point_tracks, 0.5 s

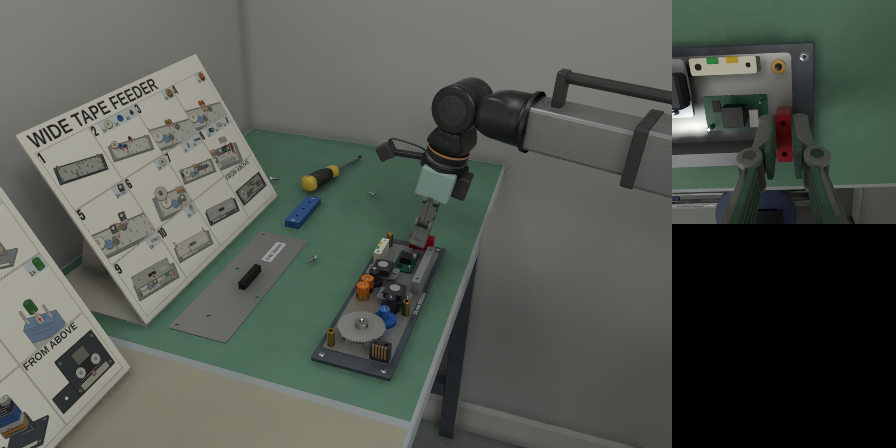R 138 17 1010, -19 81 55, 36 -47 81, 11. Base. Camera 561, 0 -87 -50
0: (440.8, 169.8, 0.943)
1: (417.4, 238.1, 0.997)
2: (422.2, 228.8, 1.022)
base: (0.000, 0.000, 0.000)

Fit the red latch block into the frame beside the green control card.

0: (440.5, 173.9, 0.947)
1: (417.6, 241.0, 1.002)
2: (421.6, 233.1, 1.024)
